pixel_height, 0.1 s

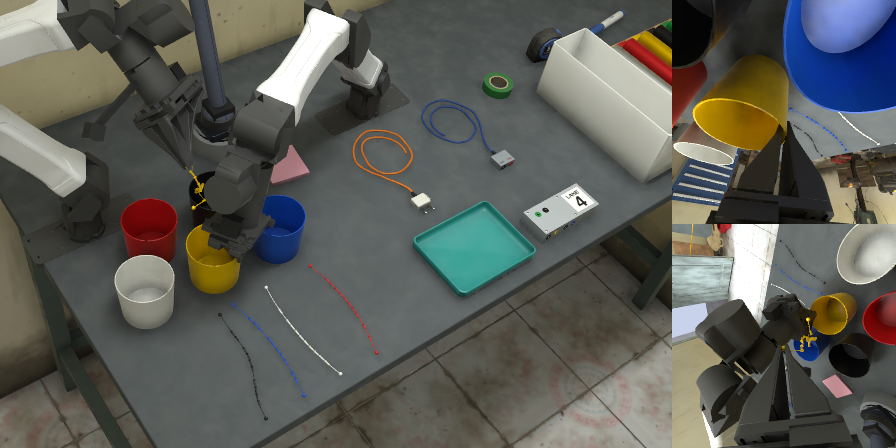R -122 920 860, 59 73 -34, -71 67 21, 5. L -39 1113 843, -16 93 -34, 94 4 -35, 4. Camera 1188, 8 77 64, 99 -10 0

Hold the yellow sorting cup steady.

R183160268500500500497 L238254075500500500498
